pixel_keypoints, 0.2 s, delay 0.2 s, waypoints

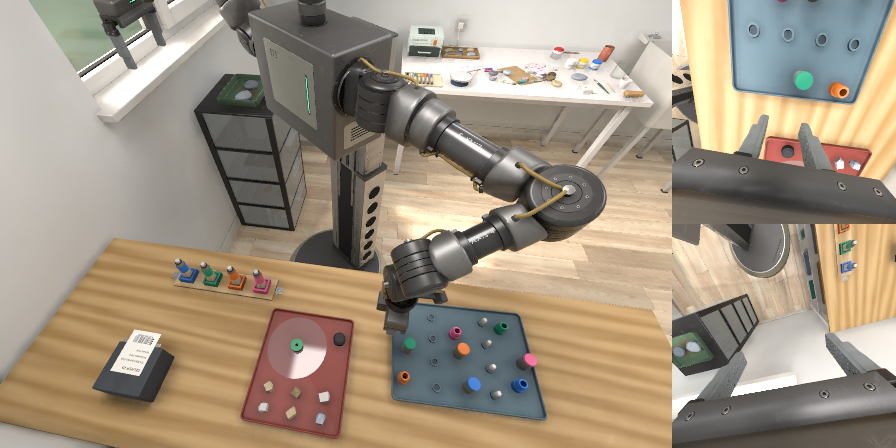R -462 -419 728, -4 58 82, -23 79 -57, 110. L 139 239 740, 1 63 78, -23 76 -61, 43. Base. Camera 1646, -2 -63 -78

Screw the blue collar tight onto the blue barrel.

R284154500325224500294261501 L611639470596688472597649474 B501500500
